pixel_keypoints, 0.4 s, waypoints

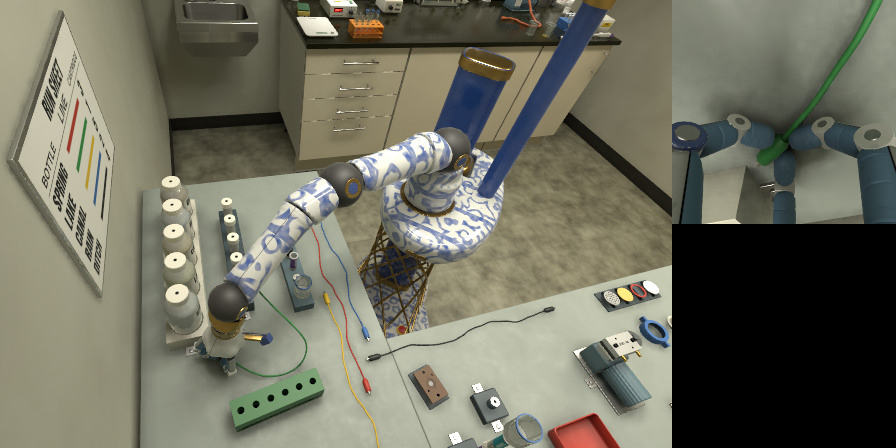R -268 314 893, -26 66 70, -47 55 -69, 15, tips 0 -17 132, 11 7 133, -14 9 133. Base. Camera 1706, 13 -66 -74

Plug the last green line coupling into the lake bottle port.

R389662501390690498382704503t500499500i495496500m500500500 B500500500
